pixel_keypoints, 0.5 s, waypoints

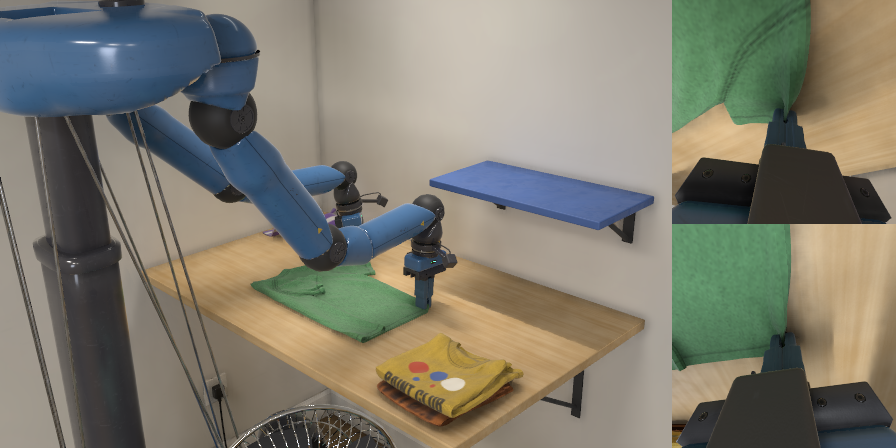R 205 182 1794, 0 95 31, 75 -20 63, 5. L 65 82 2051, 22 93 30, 4 -32 95, 3. Base. Camera 815, -4 -94 -34

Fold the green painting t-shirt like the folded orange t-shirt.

R585536494581610496586606494 L509469486519530487518532490 B500500500
